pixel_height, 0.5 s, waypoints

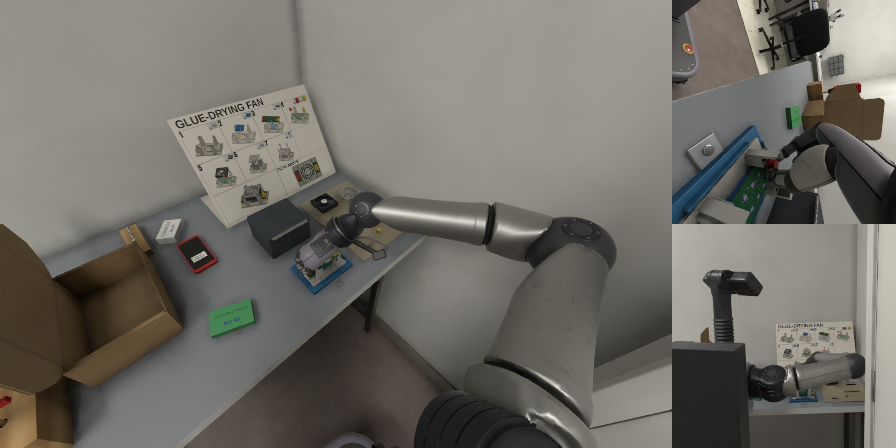R -64 473 343, -34 89 31, -74 -4 -68, 6, tips 12 25 105, 13 50 106, 6 37 57, -8 35 51. Base. Head -27 44. Camera 513, 0 70 72, 100 0 0

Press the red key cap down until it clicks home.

R306264053500500500505t501497500i500506499m500499505r500499505 B500500500
